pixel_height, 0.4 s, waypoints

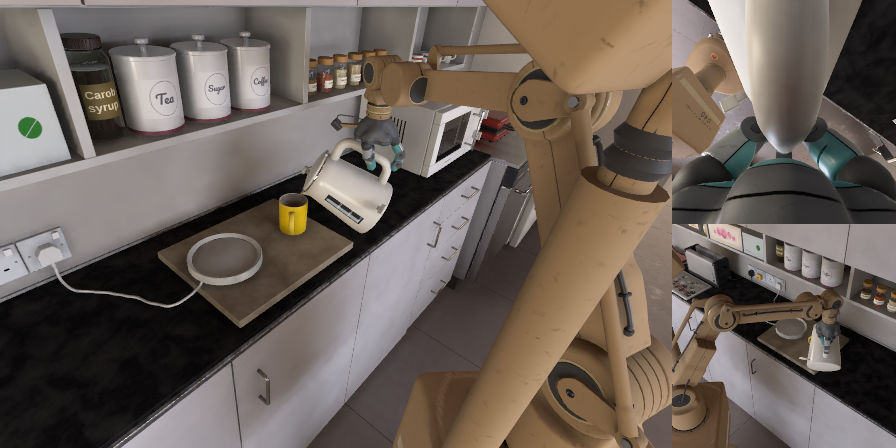R 130 396 870, 4 100 -1, 57 -2 82, 26, tips 0 -8 118, 8 5 119, -46 26 119. Camera 651, 5 56 82, 100 -8 0

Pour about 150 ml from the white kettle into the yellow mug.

R373160260500500502486t502520482i479482474m525482490
